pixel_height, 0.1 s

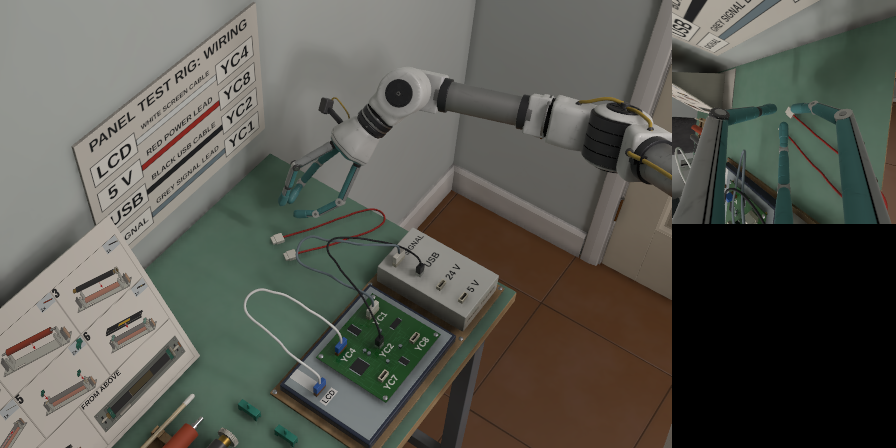R -75 1363 1155, -67 70 -26, 65 72 26, 25, tips 0 -19 199, 16 9 199, -17 9 199. Base. Camera 1437, 0 78 63, 100 0 0

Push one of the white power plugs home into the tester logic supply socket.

R291205071500500500501t500500500i501500501m500500500
